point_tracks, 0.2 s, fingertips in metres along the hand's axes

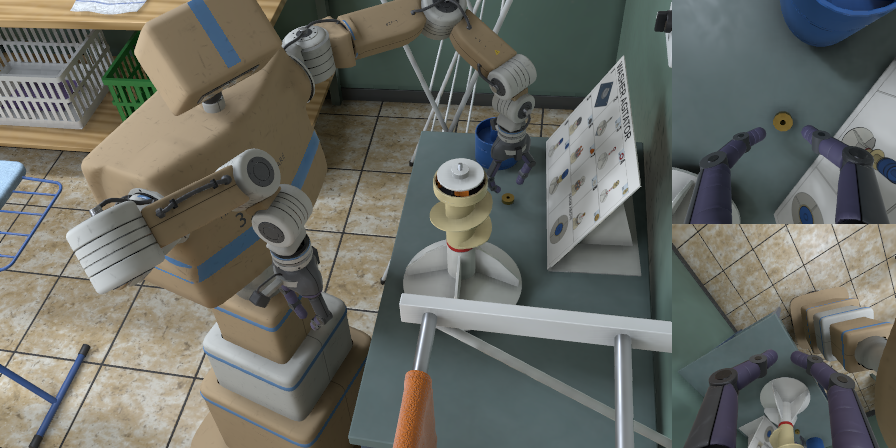R -44 149 1226, 13 68 72, -69 -46 55, 14, tips 0 -15 146, 0 15 147. L 401 -94 1778, 12 68 72, 93 -34 16, 41, tips 0 29 146, 0 -29 146. Base. Camera 1325, -13 -68 -72
0: (295.2, 267.9, 1.139)
1: (314.8, 321.5, 1.216)
2: (300.4, 310.2, 1.235)
3 thumb: (0.000, -0.015, 0.146)
4 index: (0.000, 0.015, 0.147)
10: (510.0, 143.4, 1.691)
11: (519.5, 178.1, 1.783)
12: (496.1, 186.7, 1.773)
13 thumb: (0.000, 0.029, 0.146)
14 index: (0.000, -0.029, 0.146)
base: (0.000, 0.000, 0.000)

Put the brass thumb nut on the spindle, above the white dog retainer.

0: (295.2, 268.2, 1.139)
1: (314.9, 321.7, 1.216)
2: (300.4, 310.4, 1.235)
3 thumb: (0.000, -0.016, 0.146)
4 index: (0.000, 0.015, 0.146)
10: (509.6, 145.5, 1.695)
11: (519.2, 179.7, 1.787)
12: (496.3, 188.9, 1.776)
